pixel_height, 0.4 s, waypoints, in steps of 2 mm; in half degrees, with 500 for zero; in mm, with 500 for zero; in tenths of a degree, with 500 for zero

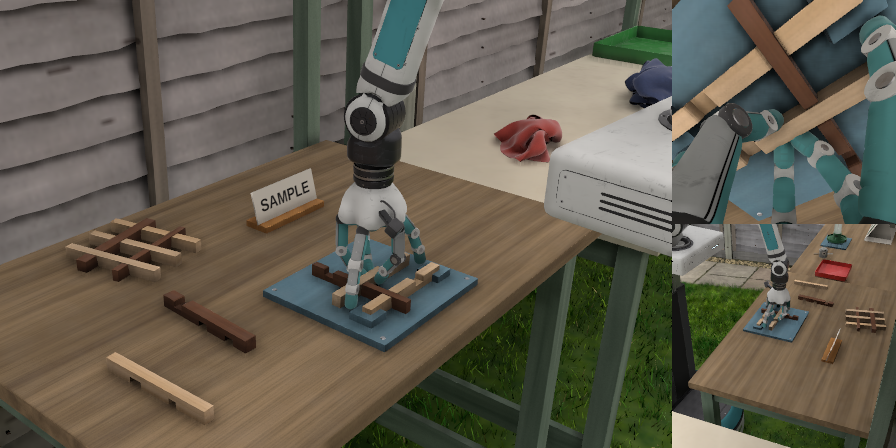R 66 596 1100, 2 100 -1, -78 2 63, 12, tips 0 -15 147, 89 -29 145, 8 11 146, -8 11 146, -89 -29 145. Base. Camera 1489, 1 42 91, 100 -2 0

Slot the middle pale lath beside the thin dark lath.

R371271446500500500499t500499500i500500500m500500500r500500500l500500500 B500500500
